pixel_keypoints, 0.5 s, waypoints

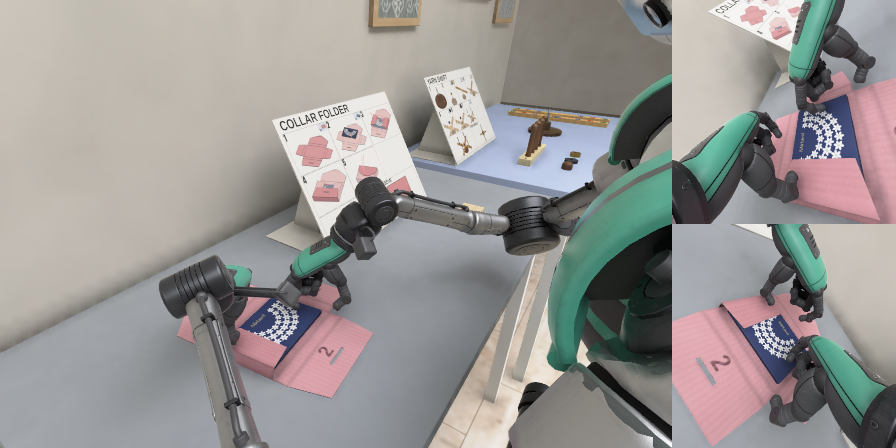R -34 146 711, 5 89 45, -100 2 7, 37, tips 15 11 114, 15 83 115, 6 44 74, -10 40 66, -21 39 60. L -158 154 666, -8 77 64, -1 64 -77, 37, tips 15 -11 114, 15 -83 115, 6 -44 74, -10 -40 66, -21 -39 60. Base. Camera 1289, 1 -89 -46

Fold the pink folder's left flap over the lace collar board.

R474540504498626503462627504i500501501m500500501r500501500l500500500 L389572482391678472399630482t499501500m500500499r500500500l500500499 B500500500
